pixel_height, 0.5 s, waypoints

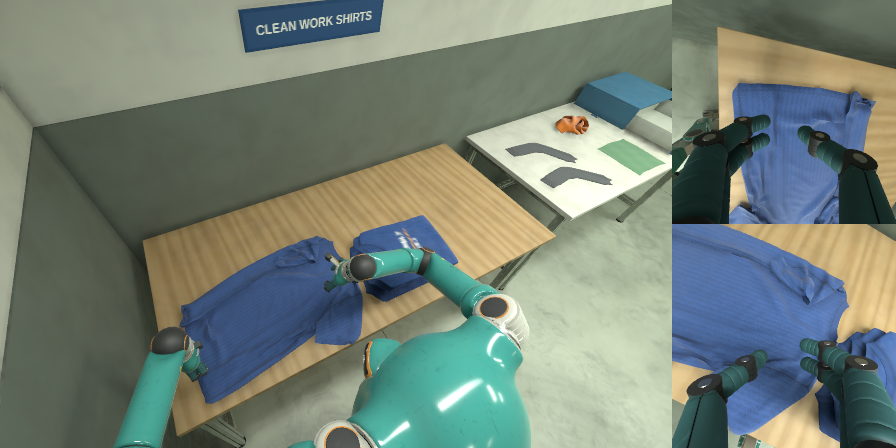R 27 923 551, -33 86 39, 53 -17 83, 35, tips 0 -27 145, 12 25 147, -12 26 147. L -354 939 280, -10 98 15, -55 -18 81, 30, tips 0 24 145, 12 -23 146, -12 -23 146. Base. Camera 1099, 3 76 65, 100 -4 0

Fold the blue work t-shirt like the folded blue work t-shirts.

R334283160496489492504t500498500i500503500m500502500 L197364146497500499510t500505500i500495500m500495500
